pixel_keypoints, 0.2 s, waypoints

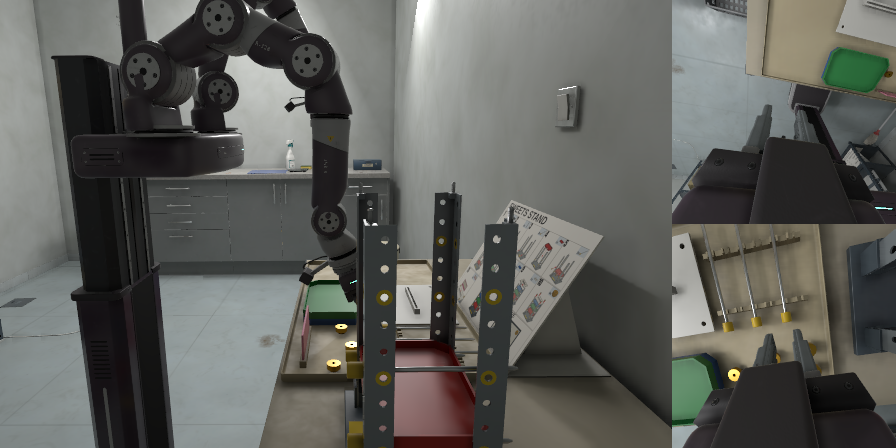R 73 191 872, 38 90 19, 0 20 -98, 26. L -49 -219 1357, 1 98 20, 0 20 -98, 34. Base. Camera 444, -1 -98 -20

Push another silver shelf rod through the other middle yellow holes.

R514565500536639500538654500 L482330500483391500483390500 B500500500
